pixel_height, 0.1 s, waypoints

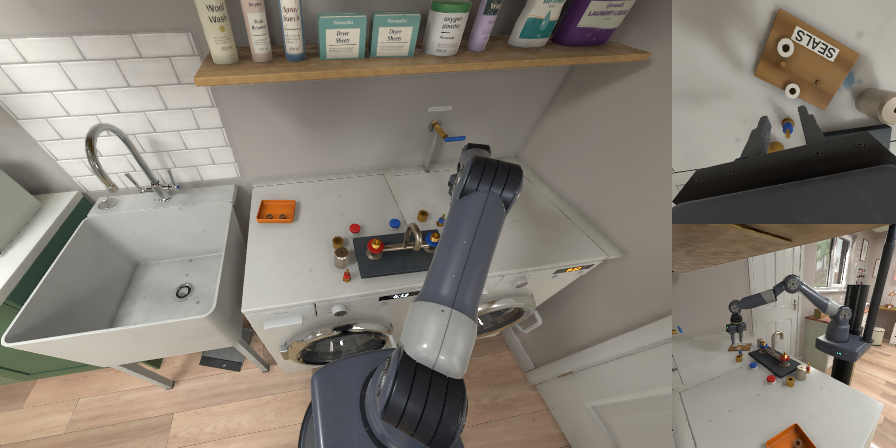R 437 639 645, 14 99 3, 24 0 -97, 42. Camera 722, 0 75 67, 100 0 0

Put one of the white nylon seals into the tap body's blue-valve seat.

R469212065501512499500
